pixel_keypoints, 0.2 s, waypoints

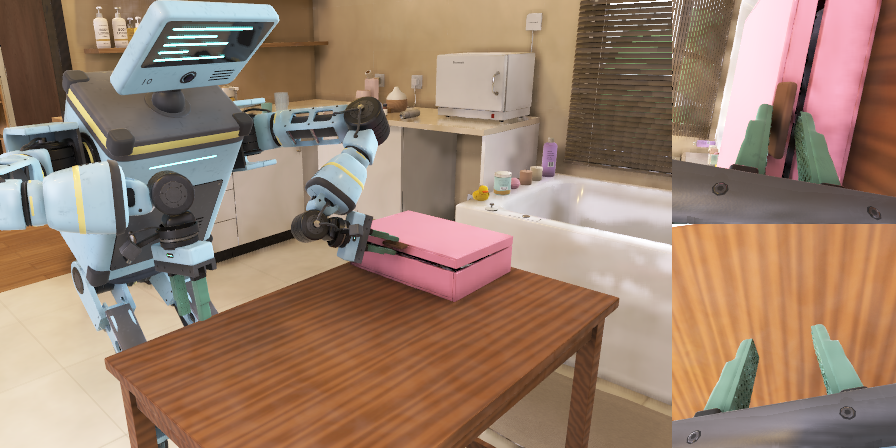R -246 149 978, 13 97 23, -77 -5 63, 47. L 131 49 1334, 91 21 36, -25 97 5, 21. Base. Camera 1287, -3 -95 -31

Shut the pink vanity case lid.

R345528500 L508518501552545501556520501
